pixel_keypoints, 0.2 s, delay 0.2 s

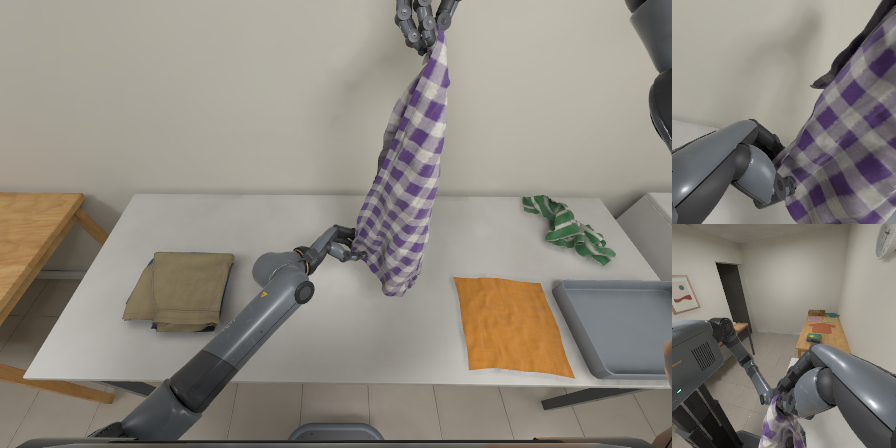R 116 -232 359, -2 98 20, -100 -2 0, 0, tips 14 43 123, 24 50 125, 6 53 126, -13 48 121. L 61 60 698, 90 28 34, -1 79 -62, 14, tips 17 -33 123, 25 -62 124, 6 -64 124, -14 -62 121. Base. Head 0 52. Camera 1684, 0 -62 -78

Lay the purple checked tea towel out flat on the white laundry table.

R601096500t507529487i498482492m500488494r500500500 L479516500525543503524529497t500498501i500502499m500503500r500503500 B500500500 E499500
